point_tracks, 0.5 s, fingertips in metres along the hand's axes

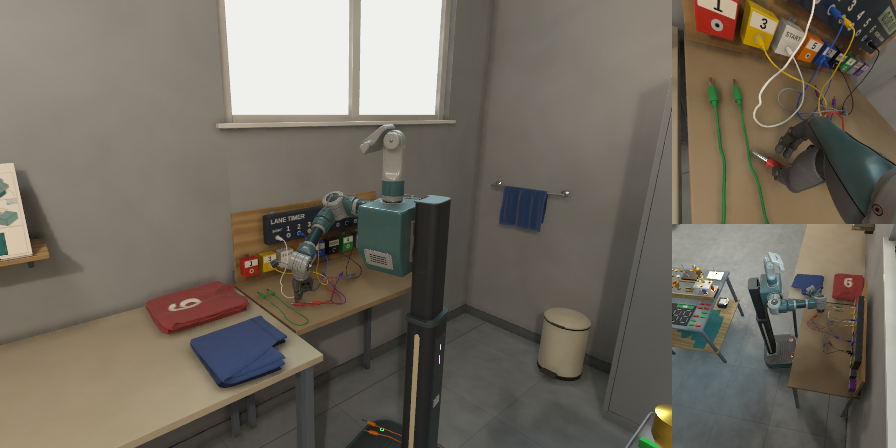R -157 301 1635, -11 96 27, 12 -26 96, 17, tips 15 31 124, 24 63 126, 6 63 125, -10 40 65, -22 40 59. Base. Camera 1556, 0 -96 -26
0: (299.2, 269.5, 1.603)
1: (295.6, 298.7, 1.618)
2: (297.6, 294.7, 1.653)
3 thumb: (0.015, 0.031, 0.124)
4 index: (0.024, 0.063, 0.126)
5 middle: (0.006, 0.063, 0.125)
6 ring: (-0.010, 0.040, 0.065)
7 little: (-0.022, 0.040, 0.059)
base: (0.000, 0.000, 0.000)

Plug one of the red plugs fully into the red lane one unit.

0: (300.6, 273.6, 1.609)
1: (296.9, 303.1, 1.621)
2: (299.1, 298.2, 1.664)
3 thumb: (0.015, 0.027, 0.124)
4 index: (0.024, 0.066, 0.126)
5 middle: (0.006, 0.067, 0.125)
6 ring: (-0.010, 0.040, 0.066)
7 little: (-0.021, 0.040, 0.059)
